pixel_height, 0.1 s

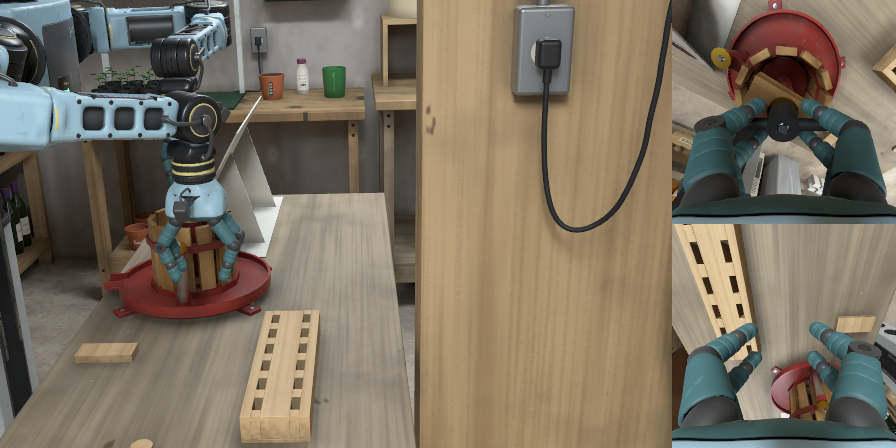R -205 426 1044, 0 100 0, -100 0 6, 53, tips 18 -35 131, 19 34 131, -19 35 131, -19 -34 131. L -277 383 1345, 1 100 0, 53 0 -85, 35, tips 19 25 131, 19 -26 131, -19 -26 131, -19 26 131. Base. Camera 596, -1 33 94, 100 3 0

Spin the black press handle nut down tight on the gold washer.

R202267170t500500500i500500500m500501500r500500500 L186178219500500500499t500500500i500500500m500500500r500500500 B500500500
